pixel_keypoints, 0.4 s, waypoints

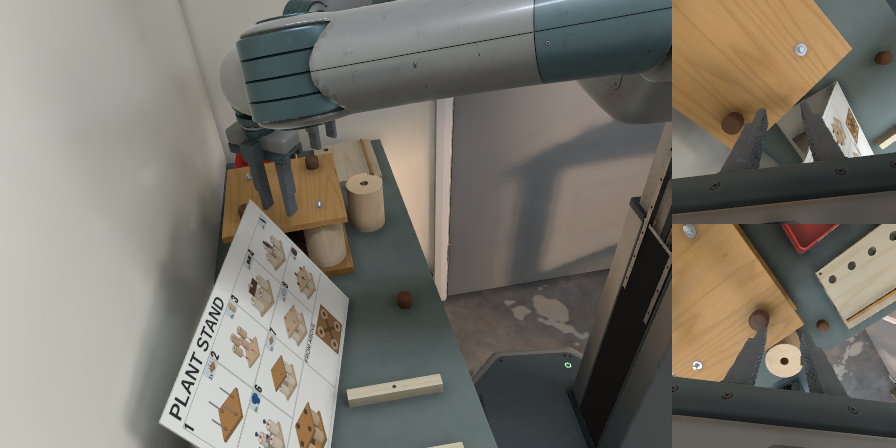R -28 -194 1119, 12 77 63, 60 -56 57, 46. L -109 -37 961, 12 77 63, 86 24 -46, 46. Base. Camera 768, -12 -77 -63

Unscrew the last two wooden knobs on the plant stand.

R462300478457382489486369470 L389369520418455519391445518 B500500500
